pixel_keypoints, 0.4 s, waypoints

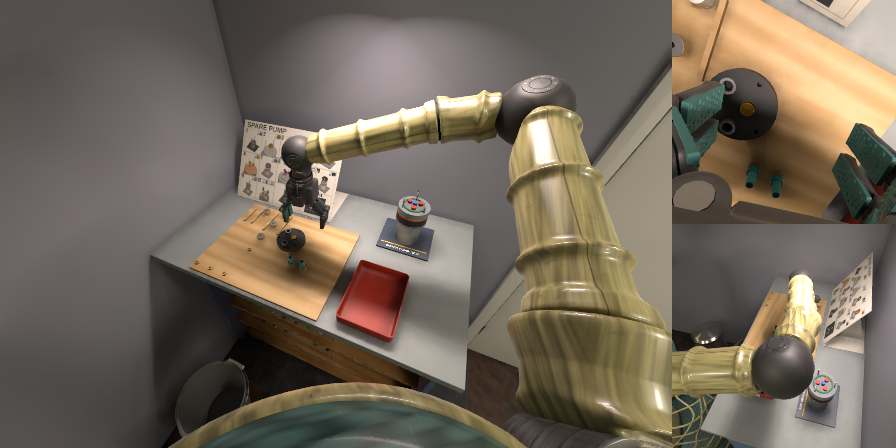R -94 -14 804, 0 71 71, 97 17 -17, 105. Base. Head -13 43. Camera 1521, 0 -73 -68

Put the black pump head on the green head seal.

R447462532435503522471510527 B500500500
